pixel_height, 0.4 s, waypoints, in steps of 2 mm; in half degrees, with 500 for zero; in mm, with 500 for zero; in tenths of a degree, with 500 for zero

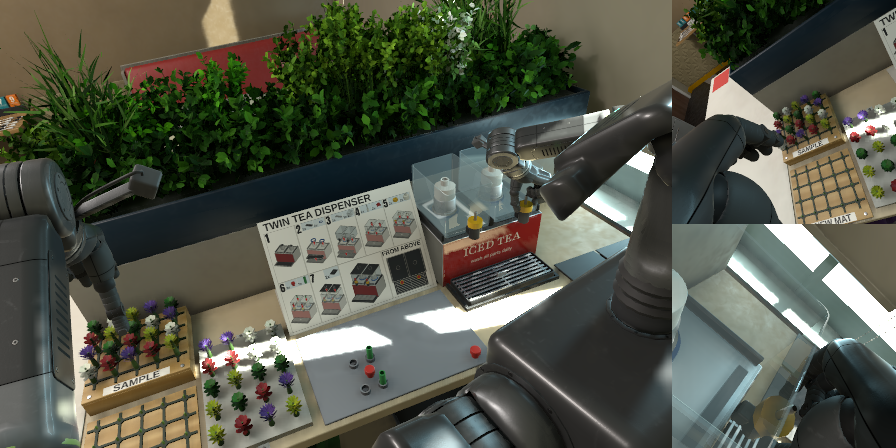R 399 656 955, 1 100 1, 91 -2 42, 23, tips 16 21 124, 15 72 125, 7 45 69, -10 41 62, -22 41 56. L -327 357 411, 0 100 0, 51 0 -86, 96, tips 15 12 123, 21 -106 124, 4 -106 125, -13 -107 122, -28 -104 102. Base. Camera 1670, -7 56 82, 99 13 0

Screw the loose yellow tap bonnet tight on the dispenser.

R525203507500500500487t480511500i519490500m500500499r500500499l500500500 L113295657 B500500500
